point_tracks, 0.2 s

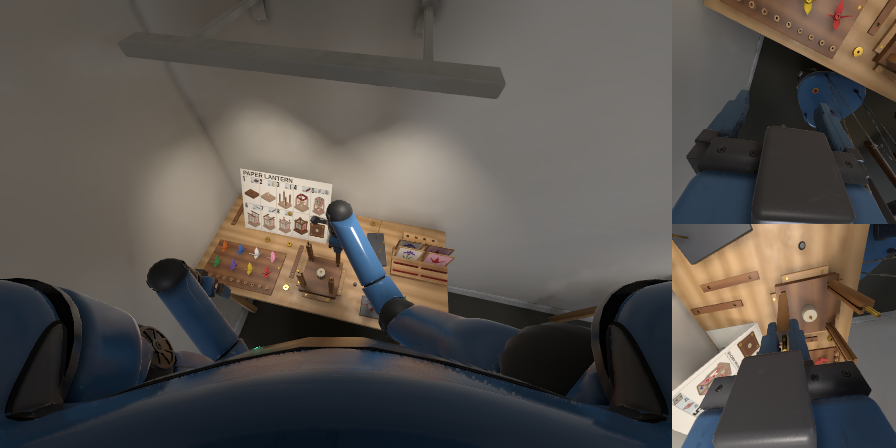R 9 87 841, 0 54 84, -23 82 -52, 17. L -395 217 704, -8 46 89, 100 4 6, 94. Base. Camera 965, 0 -54 -84
0: (337.8, 229.7, 0.739)
1: (338.5, 241.8, 0.850)
2: (336.3, 250.5, 0.831)
10: (190.4, 283.8, 0.598)
11: (227.9, 292.6, 0.708)
12: (190.4, 291.8, 0.701)
base: (0.000, 0.000, 0.000)

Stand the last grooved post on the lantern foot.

0: (337.7, 230.1, 0.741)
1: (338.0, 244.0, 0.848)
2: (336.8, 248.7, 0.837)
10: (190.3, 284.0, 0.598)
11: (227.9, 292.7, 0.708)
12: (190.4, 291.9, 0.700)
